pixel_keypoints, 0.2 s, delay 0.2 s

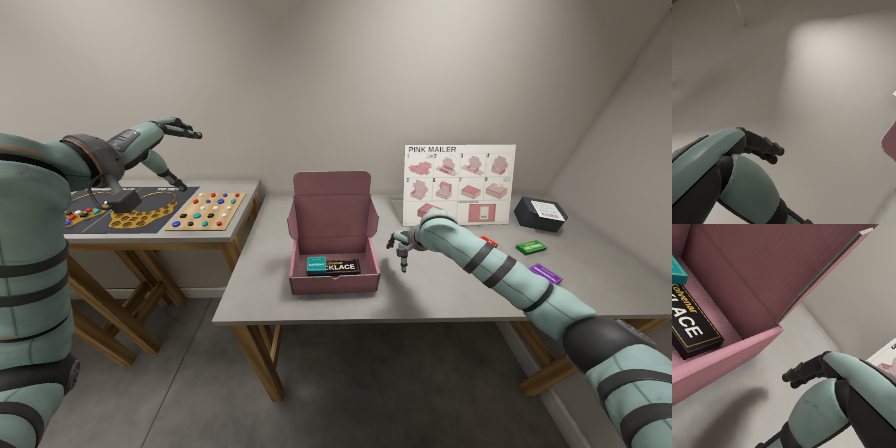R 178 96 661, -5 79 62, -23 -61 76, 81, tips 13 -10 103, 18 86 105, 3 89 106. L -265 -114 401, 18 13 98, -18 98 -9, 81, tips 13 10 103, 18 -89 104, 3 -89 105. Base. Camera 545, 1 -79 -62

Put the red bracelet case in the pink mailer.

R570499518568565515553529514t500500500i500502499m500500500 L288347534353442524367365525t500499500i501499500m500500500 B569448503
